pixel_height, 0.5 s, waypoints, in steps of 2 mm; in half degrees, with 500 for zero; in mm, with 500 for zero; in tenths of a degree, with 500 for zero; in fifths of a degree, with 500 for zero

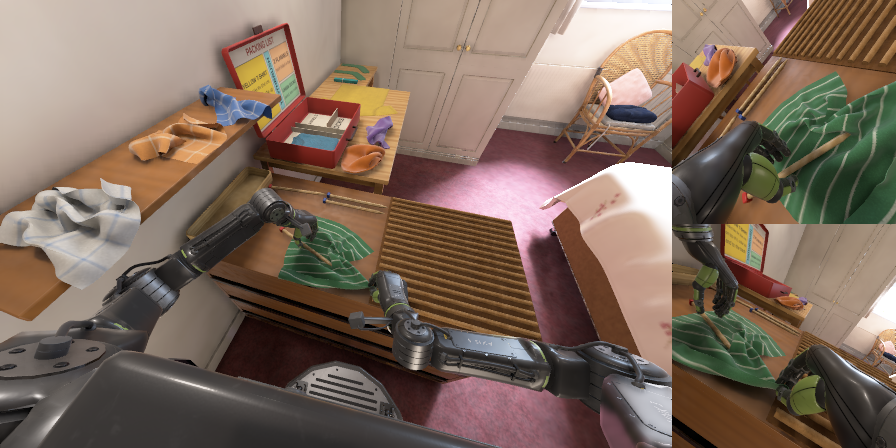R 101 589 261, -21 91 34, 18 -31 93, 0, tips 15 45 122, 21 56 125, 4 56 124, -13 52 122, -28 54 109. L -97 581 418, -8 99 -12, -61 -14 -78, 28, tips 15 -25 125, 21 -68 126, 4 -68 126, -13 -69 122, -27 -71 109. Base. Head 12 50. Camera 1316, 0 77 64, 100 0 0

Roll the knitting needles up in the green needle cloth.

R371287364500500500500t502510496i500492497m500498499r500500500l500500500 L304240367499502501499t500500500i500500500m500500500r500500500l500500500 B500500500 E499500
